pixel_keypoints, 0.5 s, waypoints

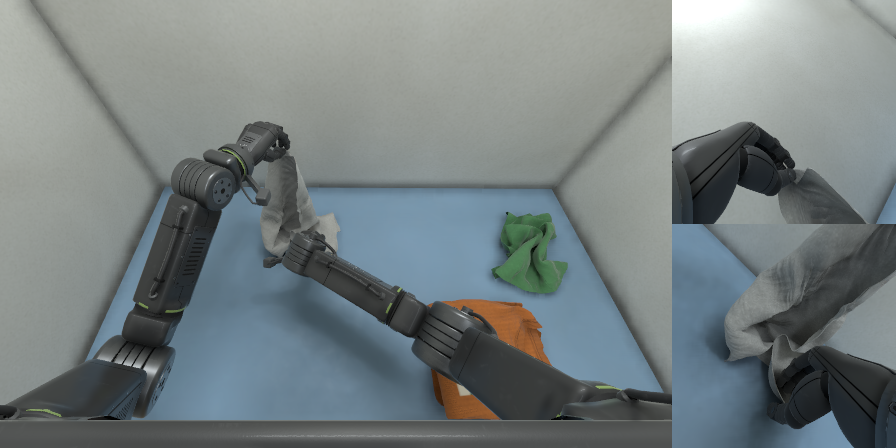R -74 82 774, 0 58 81, 0 -81 58, 21, tips 13 23 105, 18 56 105, 4 56 105, -11 57 102, -23 59 91. L -109 -153 606, 28 -3 96, -32 94 13, 0, tips 13 -35 103, 18 -47 105, 4 -47 104, -11 -42 102, -23 -44 92. Base. Head 0 55. Camera 1498, 0 -58 -82

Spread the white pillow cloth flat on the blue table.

R467508505470555507471539501t500503500i500497500m500498501r500497500l500497500 L414364500t501490496i499507497m500503499r500500500l500500500
